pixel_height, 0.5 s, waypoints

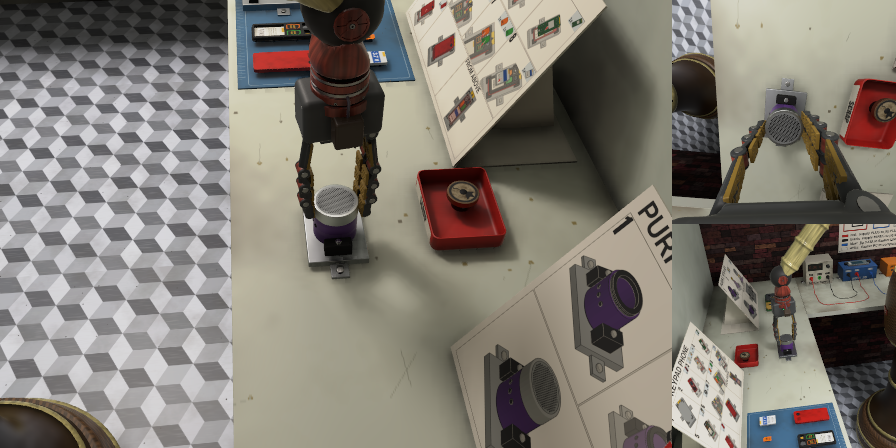R 15 630 599, 0 100 0, 97 0 26, 57. Camera 703, 2 75 66, 100 -2 0

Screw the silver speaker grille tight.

R335198073500585500491
